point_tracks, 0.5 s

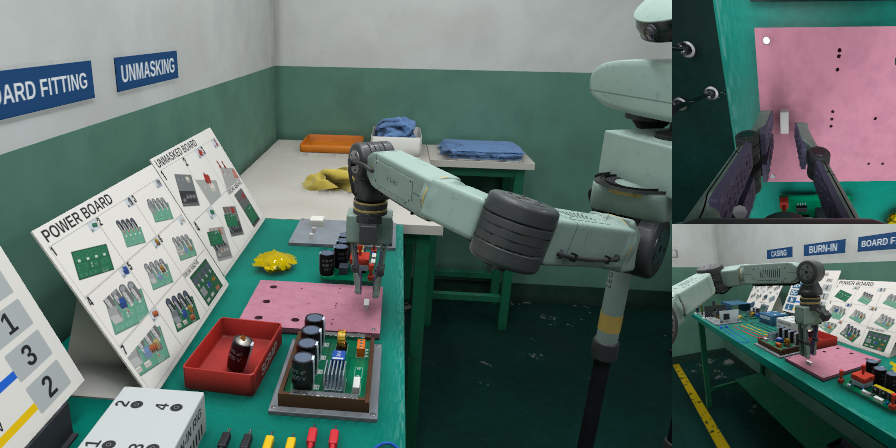R 61 118 1158, -2 95 31, -99 -5 11, 22. Base. Camera 543, 1 -95 -32
0: (368.6, 225.0, 1.120)
1: (377.3, 284.3, 1.156)
2: (355.7, 282.9, 1.160)
base: (0.000, 0.000, 0.000)

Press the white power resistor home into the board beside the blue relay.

0: (367.9, 234.0, 1.126)
1: (375.7, 292.4, 1.163)
2: (356.3, 291.4, 1.166)
